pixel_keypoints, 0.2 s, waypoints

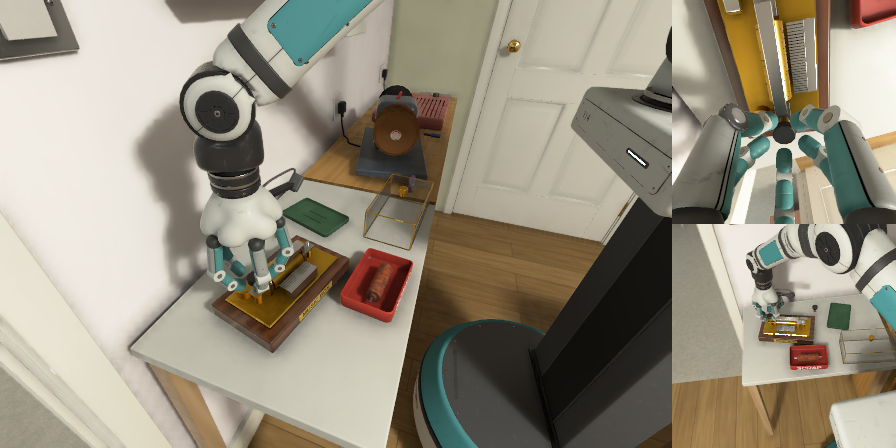R -126 75 479, -2 81 59, -9 58 -81, 32, tips 0 -24 147, 22 -7 147, 14 19 147, -14 19 147, -23 -7 146. Camera 443, 2 -81 -59

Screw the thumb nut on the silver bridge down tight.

R405474500415556498421590504t500500500i500500500m500500500r500500500l500500500
